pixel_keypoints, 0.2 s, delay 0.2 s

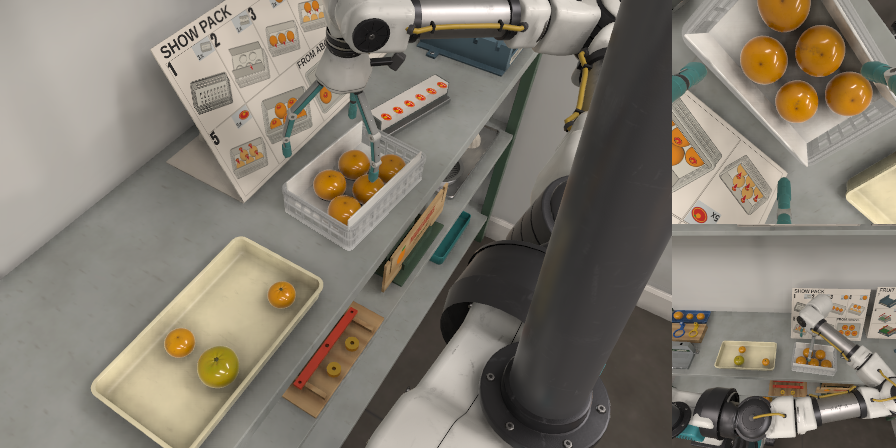R 2 -132 1002, -6 60 80, -31 75 -58, 157, tips 0 -85 200, 74 42 200, -73 42 200. Base. Camera 1628, 1 -65 -76

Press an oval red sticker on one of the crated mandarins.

R538259568566329528493355595t500519500i485492500m516491500 B500500500
